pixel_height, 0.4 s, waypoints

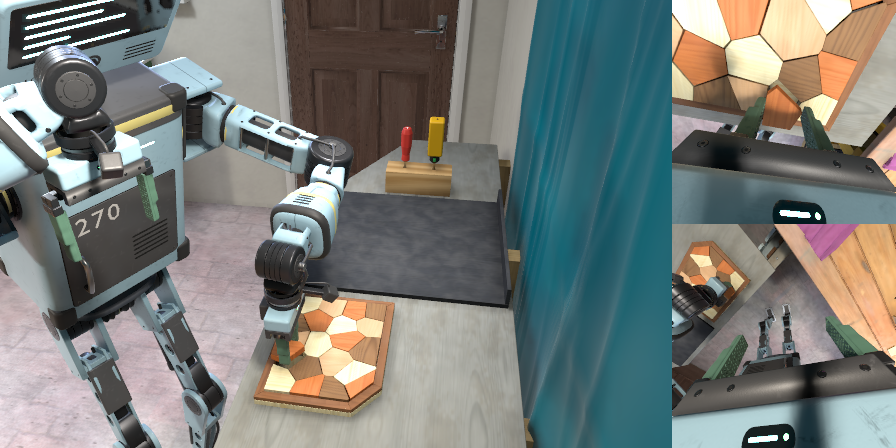R -312 430 645, 0 100 0, -64 0 -77, 110. L -113 814 800, 0 100 1, -20 1 -98, 50. Base. Camera 877, -1 55 83, 100 3 0

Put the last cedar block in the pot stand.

R113229447 L289348057499500499495 B500500500
